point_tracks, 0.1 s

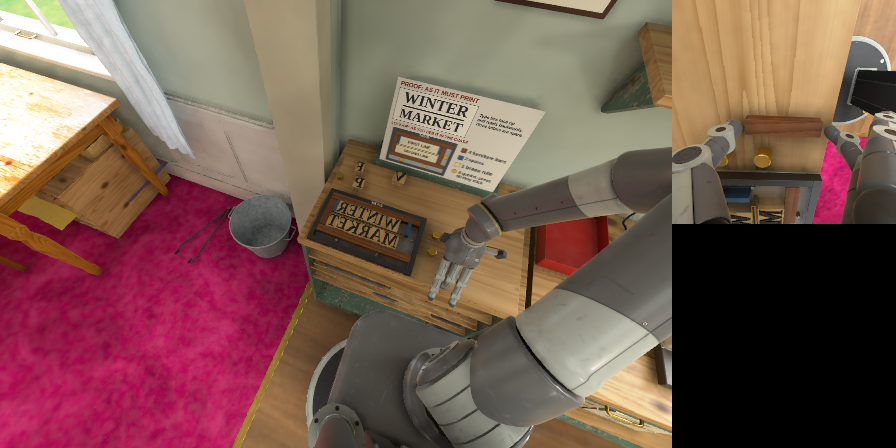R 348 125 892, -1 51 86, -37 80 -48, 113, tips 0 -70 176, 30 119 162, 0 67 178, -30 124 158. Base. Camera 878, 0 -50 -87
0: (462.6, 246.3, 0.789)
1: (451.2, 245.3, 0.924)
2: (443.3, 282.6, 0.861)
3: (0.000, -0.070, 0.176)
4: (0.030, 0.119, 0.162)
5: (0.000, 0.067, 0.178)
6: (-0.030, 0.124, 0.158)
base: (0.000, 0.000, 0.000)

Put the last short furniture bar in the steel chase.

0: (462.1, 246.8, 0.792)
1: (450.7, 246.5, 0.925)
2: (443.1, 282.0, 0.865)
3: (0.000, -0.068, 0.176)
4: (0.030, 0.125, 0.157)
5: (0.000, 0.065, 0.178)
6: (-0.030, 0.125, 0.157)
